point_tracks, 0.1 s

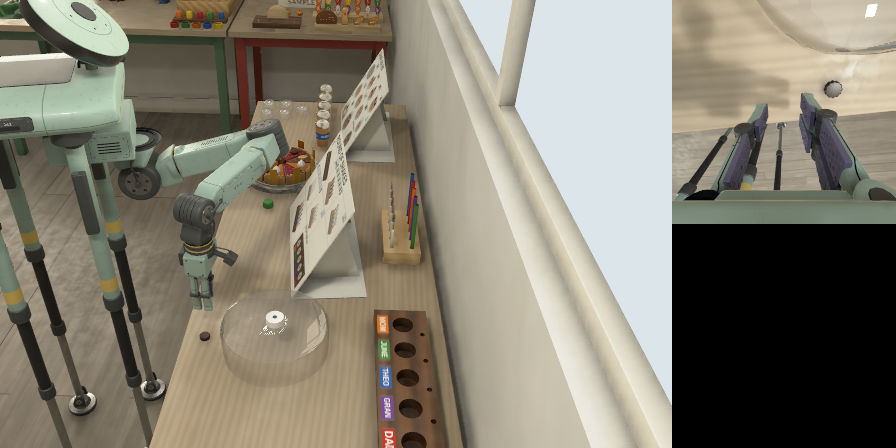R -309 172 1469, -2 82 58, -15 57 -81, 38. Base. Camera 1045, 2 -82 -57
0: (199.8, 255.7, 1.400)
1: (209.0, 287.4, 1.492)
2: (201.1, 303.5, 1.445)
base: (0.000, 0.000, 0.000)

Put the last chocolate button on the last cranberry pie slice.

0: (197.0, 272.7, 1.362)
1: (207.0, 304.7, 1.454)
2: (198.0, 321.5, 1.407)
